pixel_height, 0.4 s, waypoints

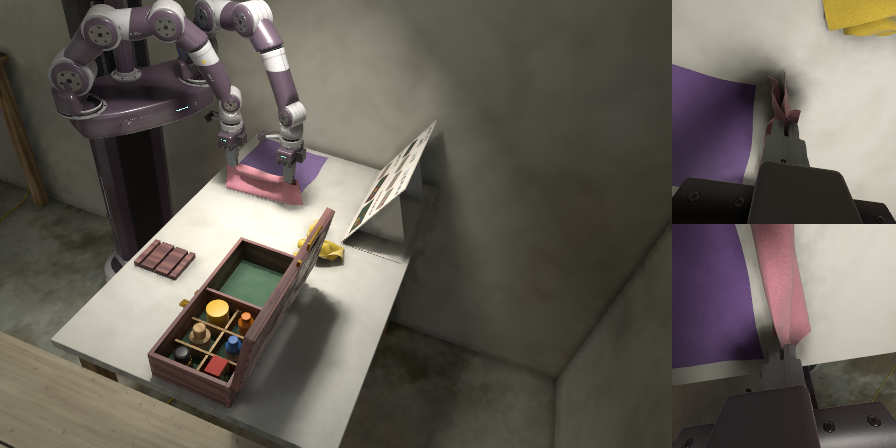R -235 969 1379, 1 100 0, -35 0 -94, 2. L -46 952 1293, 1 100 0, -35 0 -93, 3. Base. Camera 1060, 7 66 75, 99 -11 0

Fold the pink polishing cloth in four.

R229170068500500499502 L285187082501500500501 B500501500
